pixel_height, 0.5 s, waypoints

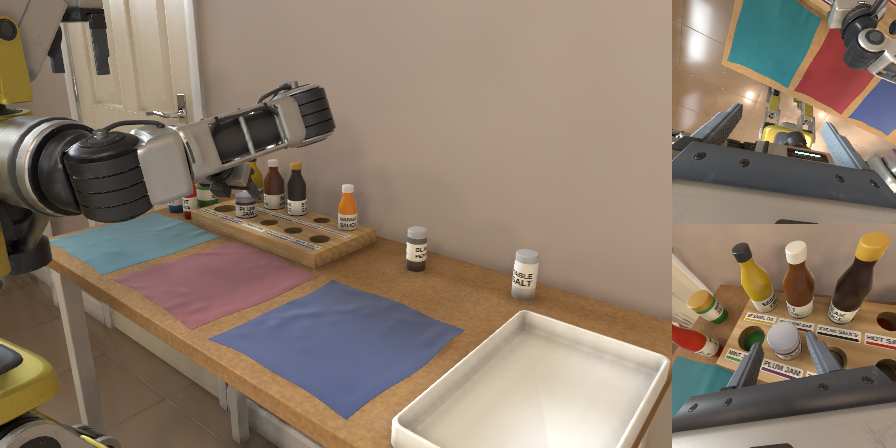R -214 335 1170, 21 64 74, 96 0 -27, 60. L -446 51 977, 0 100 0, 87 0 -49, 110. Base. Camera 426, 0 33 94, 100 0 0

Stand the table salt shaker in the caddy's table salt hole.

R236188107500500500500 L078066375 B500500500
